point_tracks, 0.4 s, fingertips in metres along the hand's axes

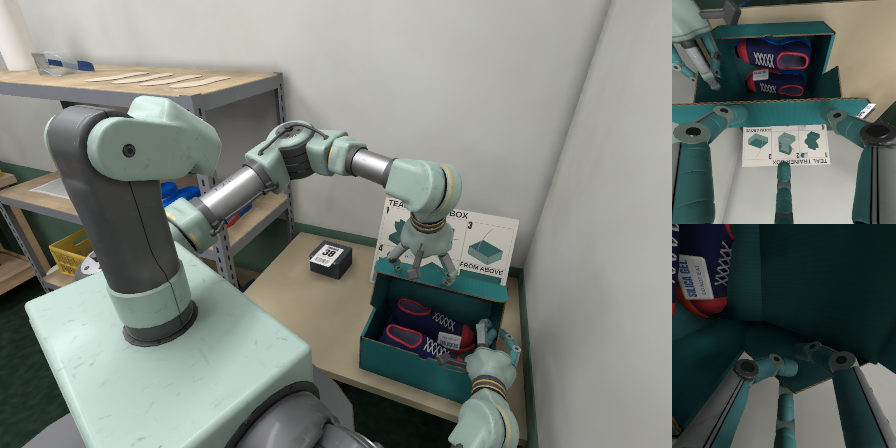R 349 245 789, 39 -42 82, 44 -70 -56, 15, tips 0 8 135, 17 10 147, -15 12 147. L 186 81 734, 17 58 80, -98 20 6, 92, tips 0 54 147, 47 -27 147, -46 -27 147. Base. Camera 800, -1 -86 -51
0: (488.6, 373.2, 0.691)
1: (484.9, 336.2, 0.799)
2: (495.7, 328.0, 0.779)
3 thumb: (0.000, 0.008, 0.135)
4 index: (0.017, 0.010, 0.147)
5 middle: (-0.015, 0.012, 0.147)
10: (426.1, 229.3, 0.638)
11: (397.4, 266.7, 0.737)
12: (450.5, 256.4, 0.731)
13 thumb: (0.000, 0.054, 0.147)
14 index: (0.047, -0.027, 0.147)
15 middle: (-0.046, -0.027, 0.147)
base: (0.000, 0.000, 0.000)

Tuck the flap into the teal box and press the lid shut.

0: (488.6, 373.3, 0.691)
1: (487.1, 334.5, 0.795)
2: (493.2, 329.9, 0.784)
3 thumb: (0.000, 0.012, 0.131)
4 index: (0.018, 0.010, 0.147)
5 middle: (-0.007, 0.004, 0.142)
10: (426.4, 227.9, 0.644)
11: (398.4, 266.2, 0.742)
12: (450.9, 254.5, 0.736)
15 middle: (-0.047, -0.027, 0.147)
